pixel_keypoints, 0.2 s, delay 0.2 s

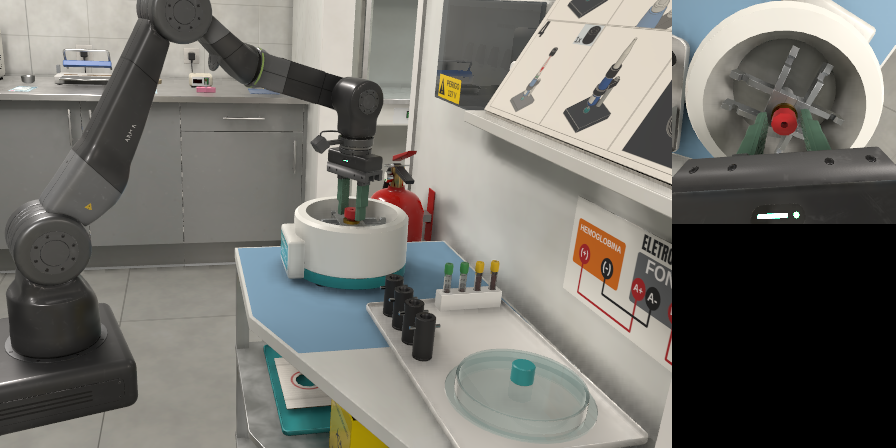R 31 -26 1337, -5 95 32, -67 -27 69, 39. Base. Camera 532, 5 -95 -32

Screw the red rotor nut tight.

R518392500530480515500478485
